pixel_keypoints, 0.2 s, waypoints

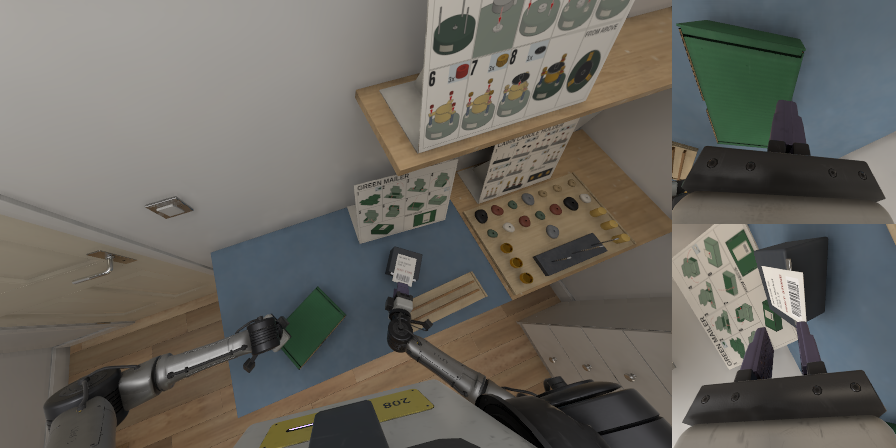R 235 238 812, 25 -56 79, -16 78 61, 30. L -187 351 740, 0 36 93, -72 -65 25, 0. Base. Head -12 69. Camera 974, 0 -36 -93

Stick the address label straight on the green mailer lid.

R561643527566592516562600512 L433662500440651502446662498 B500500500
